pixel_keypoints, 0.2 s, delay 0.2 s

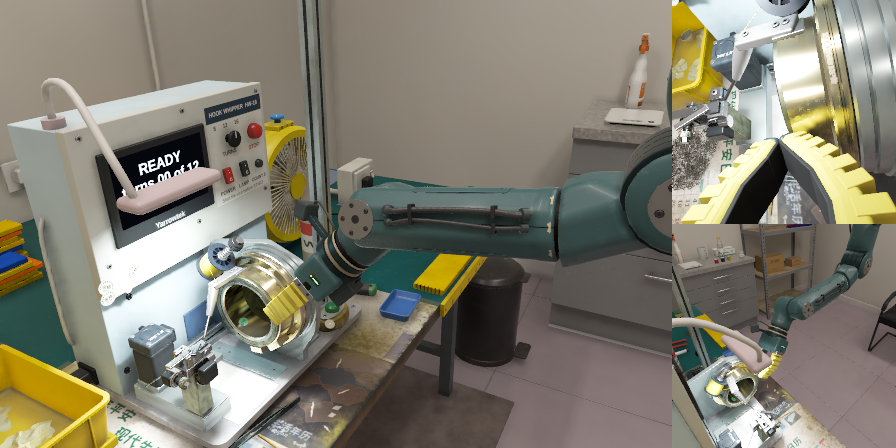R -84 125 747, -66 59 46, 39 -25 88, 0. Camera 1336, -4 -91 -40

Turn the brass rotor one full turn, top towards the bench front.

R507619515438666516445657515
